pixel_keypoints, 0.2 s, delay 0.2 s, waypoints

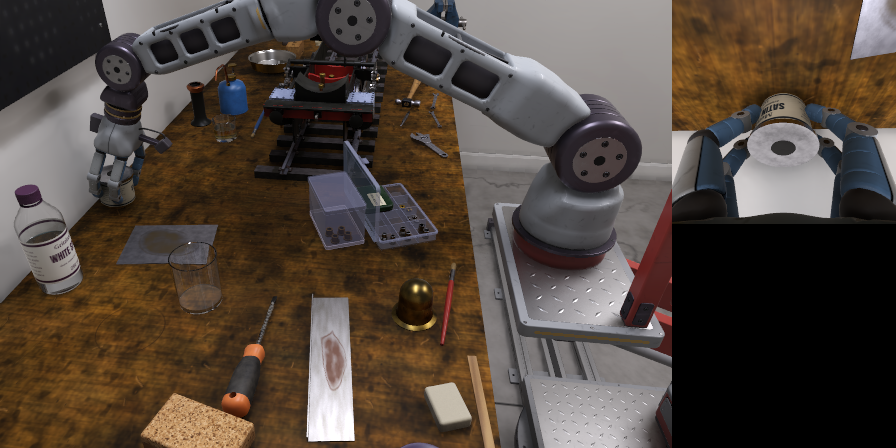R -417 -73 998, -31 75 58, -12 57 -81, 46, tips 19 -31 146, 18 31 146, -18 31 146, -18 -32 146. Camera 550, 0 -82 -57

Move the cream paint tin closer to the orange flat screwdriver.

R283357499287430494275450505t499512497i502483496m502483496r502517496
